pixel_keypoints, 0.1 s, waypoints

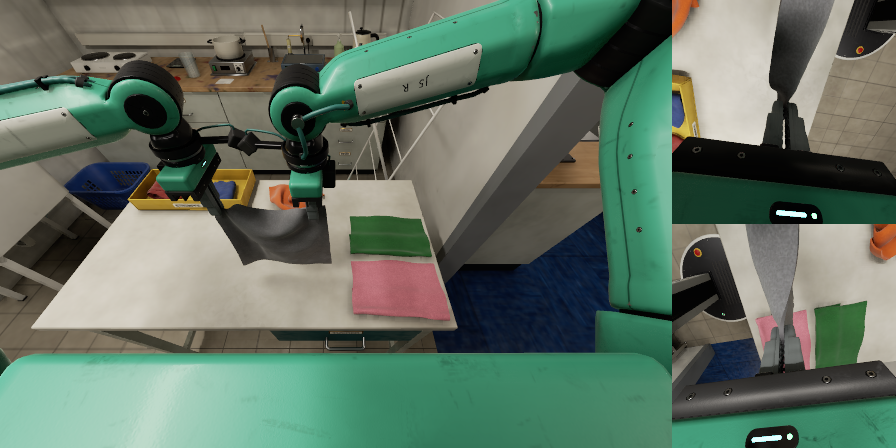R -46 -25 450, 0 62 79, -1 -79 62, 3. L -245 -34 456, 0 63 78, 0 78 -63, 4. Base. Head 0 52. Camera 1516, 0 -62 -79

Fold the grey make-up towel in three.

R471408541477490518477481512 L351402535377486514380477508 B500500500 E505500
